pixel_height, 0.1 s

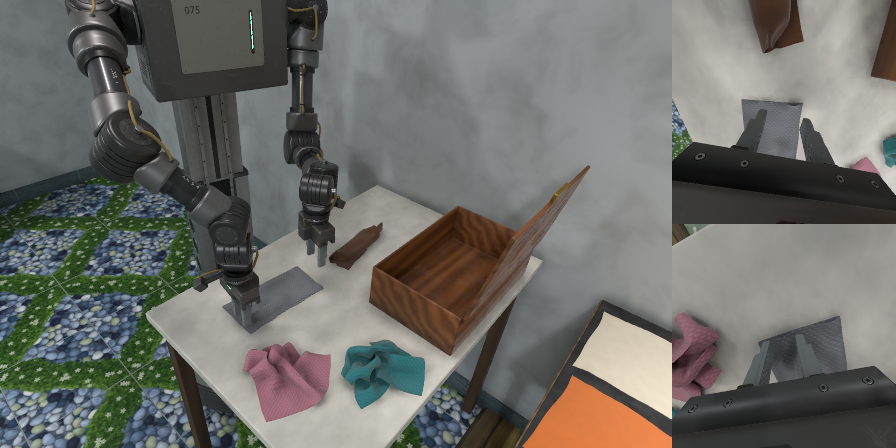R -199 790 737, -1 100 0, -63 -1 78, 33. L -26 731 901, 0 100 0, 53 0 -85, 47. Base. Camera 822, 2 57 82, 100 -4 0

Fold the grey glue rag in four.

R241310045500500500500 L314256090500514500500 B500500500
